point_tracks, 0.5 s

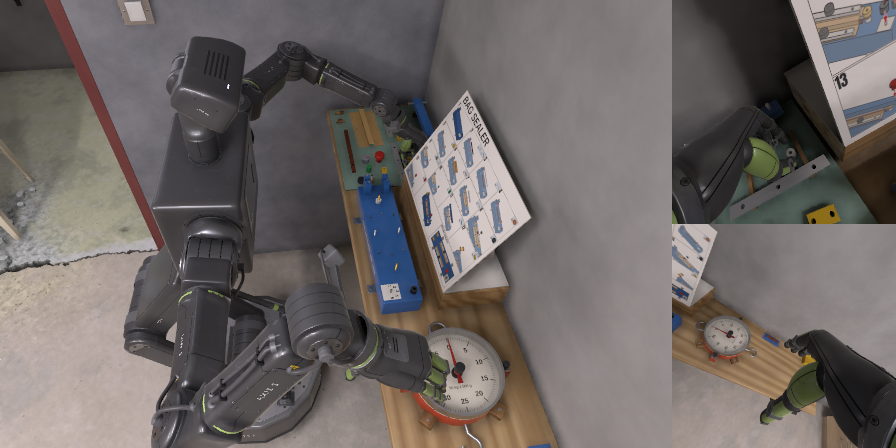R 80 210 685, -3 62 78, 100 -3 5, 96, tips 15 -12 123, 21 106 124, 4 106 125, -13 107 122, -28 104 102. L 241 -188 1512, -2 80 60, -100 3 -6, 11, tips 15 -28 125, 15 -65 126, 6 -43 74, -10 -40 66, -21 -39 60. Base. Camera 1095, 3 -62 -79
0: (403.0, 334.2, 0.591)
1: (350.7, 373.1, 0.682)
2: (431.9, 369.7, 0.688)
3: (0.015, -0.012, 0.123)
4: (0.021, 0.106, 0.124)
5: (0.004, 0.106, 0.125)
6: (-0.013, 0.107, 0.122)
7: (-0.028, 0.104, 0.102)
10: (416.5, 127.7, 1.440)
11: (407.1, 163.0, 1.511)
12: (416.9, 162.8, 1.513)
13: (0.015, -0.028, 0.125)
14: (0.015, -0.065, 0.126)
15: (0.006, -0.043, 0.074)
16: (-0.010, -0.040, 0.066)
17: (-0.021, -0.039, 0.060)
base: (0.000, 0.000, 0.000)

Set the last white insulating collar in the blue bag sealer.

0: (403.1, 334.4, 0.591)
1: (350.8, 373.2, 0.682)
2: (432.0, 369.8, 0.688)
10: (416.3, 130.3, 1.448)
11: (406.9, 165.3, 1.519)
12: (416.6, 165.2, 1.521)
15: (0.006, -0.044, 0.074)
